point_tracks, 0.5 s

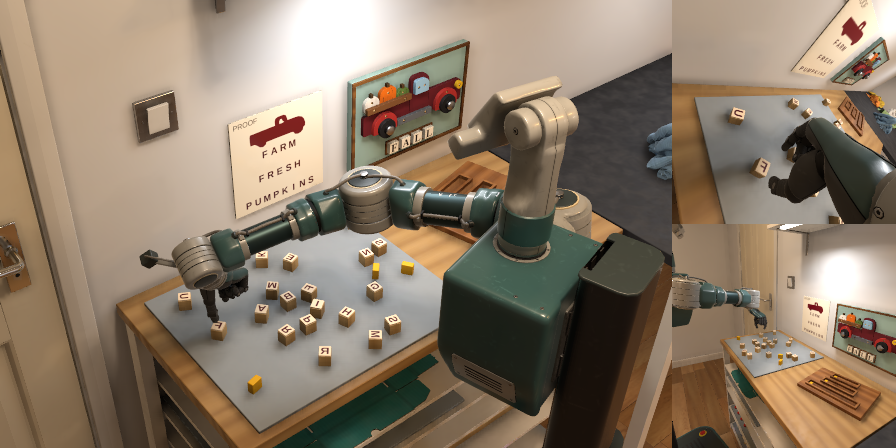R -224 158 1677, 1 80 60, 24 -59 77, 27, tips 15 18 124, 15 76 125, 6 43 74, -10 40 66, -22 39 59. Base. Camera 1220, 0 -80 -60
0: (213.6, 256.7, 1.605)
1: (214.9, 312.9, 1.659)
2: (223.3, 296.8, 1.696)
3: (0.015, 0.018, 0.124)
4: (0.015, 0.076, 0.125)
5: (0.006, 0.043, 0.074)
6: (-0.010, 0.040, 0.066)
7: (-0.022, 0.039, 0.059)
base: (0.000, 0.000, 0.000)

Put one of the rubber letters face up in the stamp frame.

0: (211.6, 266.4, 1.618)
1: (213.4, 321.1, 1.674)
2: (221.0, 306.5, 1.707)
3: (0.015, 0.020, 0.124)
4: (0.015, 0.073, 0.125)
5: (0.006, 0.043, 0.075)
6: (-0.010, 0.041, 0.066)
7: (-0.021, 0.039, 0.059)
